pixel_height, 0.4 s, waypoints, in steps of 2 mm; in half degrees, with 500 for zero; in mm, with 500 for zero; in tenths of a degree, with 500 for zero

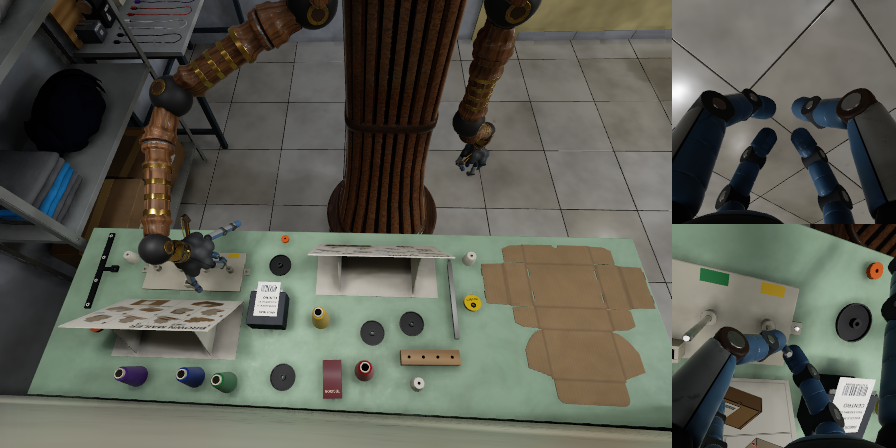R -444 1074 447, 19 94 29, 83 0 -56, 3, tips 0 -11 179, 129 0 171, 0 12 179, -122 0 175. L 614 1549 1120, 0 100 0, -100 0 6, 30, tips 0 24 178, 25 0 179, 0 -25 179, -25 0 179. Base. Camera 1975, -4 89 46, 100 5 0

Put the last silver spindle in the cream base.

R218258447500500500497t500506497i503500498m500491495r500500499 L467168213500500500501t500501500i500500500r500500500 B500500500
